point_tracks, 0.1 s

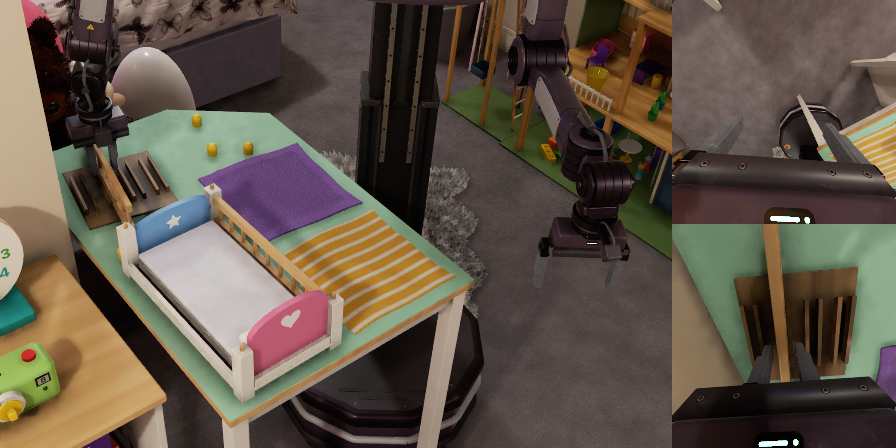R -475 -120 1859, -4 75 66, 88 -28 37, 30. L 398 94 1517, -5 75 66, -100 -4 -3, 110. Base. Camera 1964, 4 -75 -66
0: (94.9, 115.7, 1.780)
1: (91.0, 167.5, 1.850)
2: (114.8, 161.2, 1.868)
10: (589.8, 225.8, 1.438)
11: (534.6, 278.1, 1.516)
12: (611.9, 281.0, 1.519)
base: (0.000, 0.000, 0.000)

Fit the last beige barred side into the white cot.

0: (95.4, 117.7, 1.784)
1: (91.4, 169.3, 1.854)
2: (115.1, 163.1, 1.872)
10: (590.0, 225.6, 1.438)
11: (534.7, 277.9, 1.516)
12: (612.0, 280.8, 1.519)
